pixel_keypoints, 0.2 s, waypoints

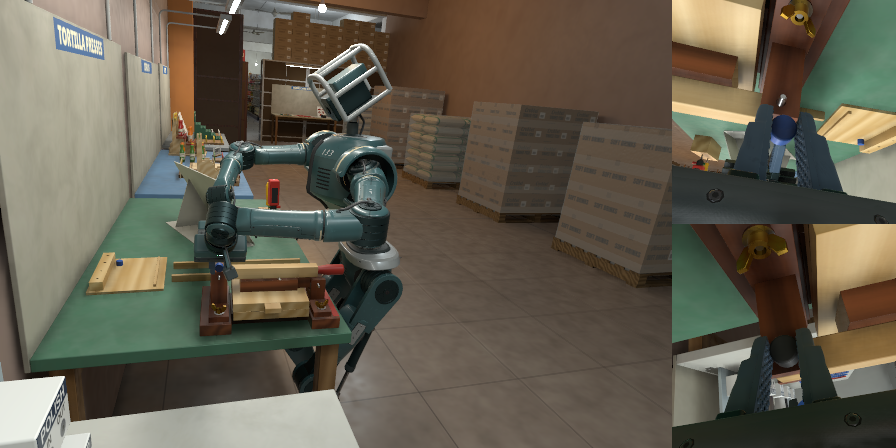R -315 109 1161, 11 91 -41, 97 0 25, 21. L -280 107 1036, -25 55 80, -96 -2 -28, 19. Base. Camera 1387, 8 -95 -29

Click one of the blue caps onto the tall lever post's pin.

R383499500377559501389559499 L386538505377576506390576504 B500500500
